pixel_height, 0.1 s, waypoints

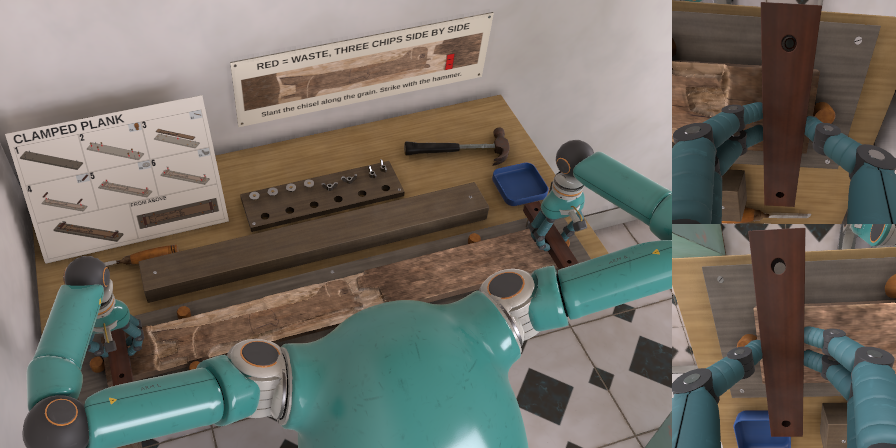R 474 1304 1048, 3 100 -5, -95 2 -31, 30, tips 0 -25 145, 12 22 146, -12 22 145. L -418 1312 781, 1 100 0, -95 1 -31, 30, tips 0 24 145, 12 -23 146, -12 -23 147. Base. Camera 1376, 0 77 64, 100 0 0

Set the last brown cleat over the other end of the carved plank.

R553238072501500500485t500529488i500478492m500477490 L116347065500500500486t500471487i500522491m500524491 B500500500
